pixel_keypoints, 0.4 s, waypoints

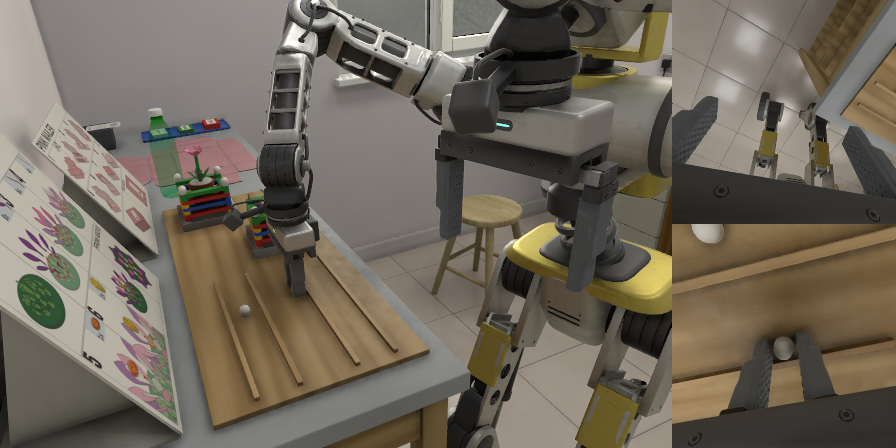R -67 100 826, 7 90 44, -38 -38 84, 23. L 142 18 406, 7 90 43, -62 -30 72, 110. Base. Camera 1355, -7 -90 -43

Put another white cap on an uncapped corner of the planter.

R451492500461592512457584489 B500500500
